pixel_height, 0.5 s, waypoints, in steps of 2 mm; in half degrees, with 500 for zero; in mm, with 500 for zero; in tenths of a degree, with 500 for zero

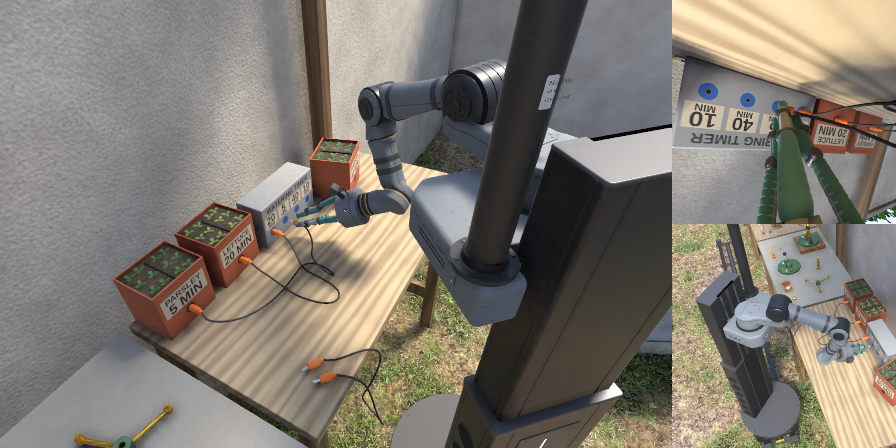R -127 732 916, -88 42 24, 21 78 -59, 18. Base. Camera 1590, -2 63 77, 100 4 0

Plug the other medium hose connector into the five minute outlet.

R293217429501501500489 B500500500
